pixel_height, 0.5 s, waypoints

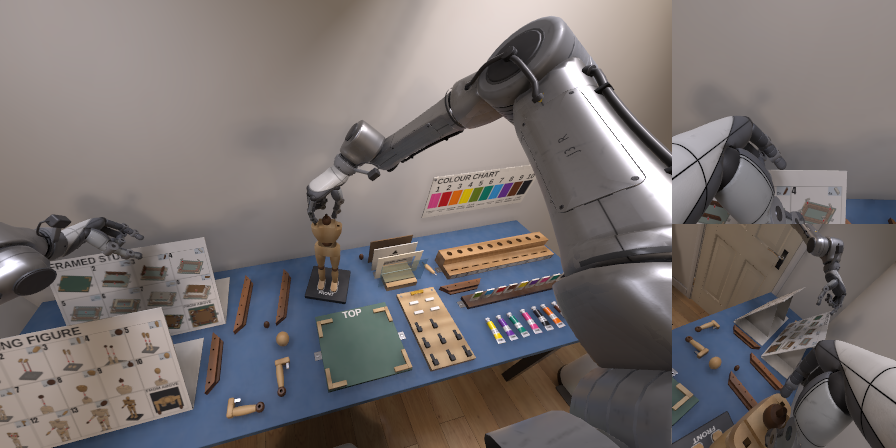R -31 462 537, 0 100 1, -95 0 -32, 25, tips 14 22 134, 16 79 136, 7 48 77, -11 44 70. L -504 464 430, 51 82 27, 49 -2 -87, 34, tips 13 -16 134, 17 -86 136, 7 -47 80, -11 -43 71. Base. Head -13 42. Camera 804, 0 67 74, 100 0 0

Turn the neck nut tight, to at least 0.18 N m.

R325217339499463499501t500499500i500500500m500500502r500500500 L136244341t500501500i501500500m500500500r500500500 B500500500 E500500
